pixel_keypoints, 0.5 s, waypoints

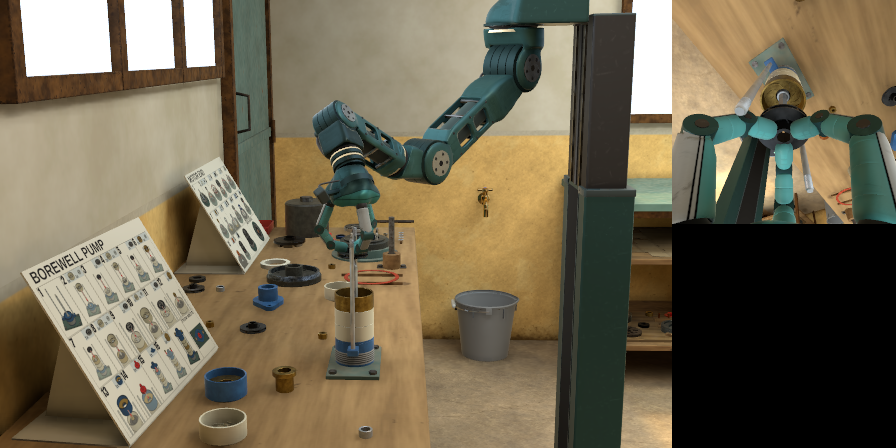R 30 53 1504, 2 98 20, -41 -18 90, 16, tips 0 -17 135, 14 8 136, -14 8 136. Base. Camera 565, -2 -98 -20

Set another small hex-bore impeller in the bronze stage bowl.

R516450501519549505514545496t500504497i491495494m509495494 B501500500
